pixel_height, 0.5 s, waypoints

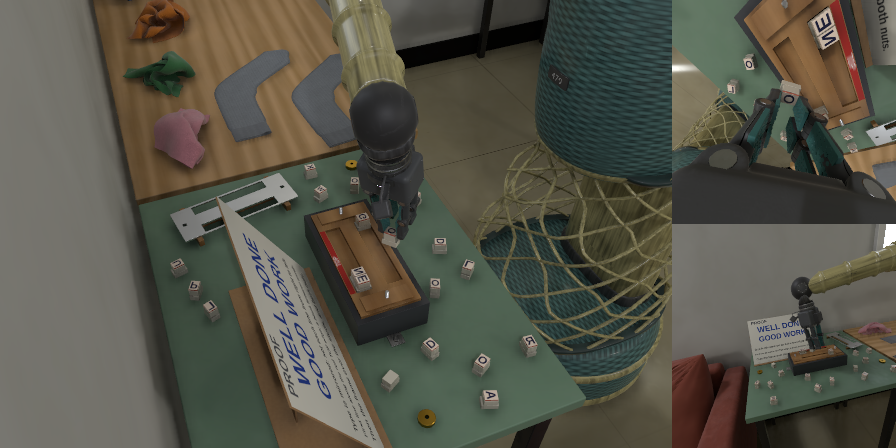R 80 686 707, 13 97 20, -87 1 49, 19. Camera 822, -2 70 71, 100 2 0

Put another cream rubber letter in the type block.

R358230128505417502481
